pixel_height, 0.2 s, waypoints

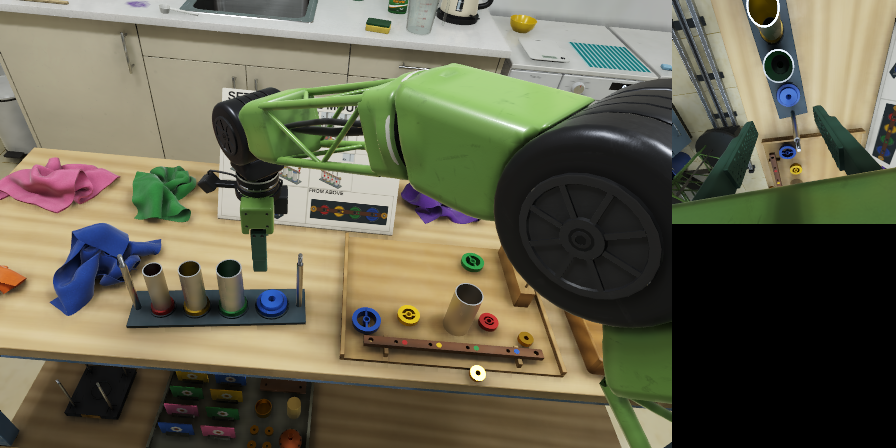R -85 578 546, 0 100 0, -7 0 100, 74. Base. Camera 760, 5 68 73, 100 -8 0

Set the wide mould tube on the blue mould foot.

R291250182500500500500
